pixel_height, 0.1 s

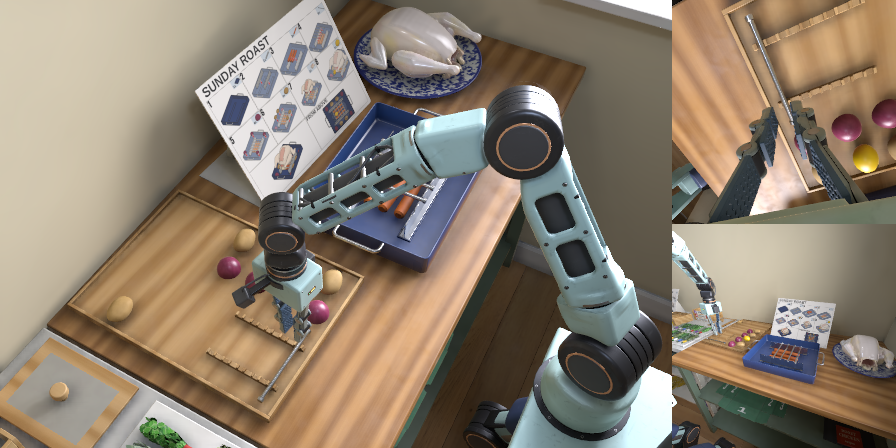R -77 1046 621, 1 100 0, -80 1 60, 19. Base. Camera 1148, 0 78 63, 100 0 0

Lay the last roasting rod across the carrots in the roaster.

R284341093500489501500 B500500500
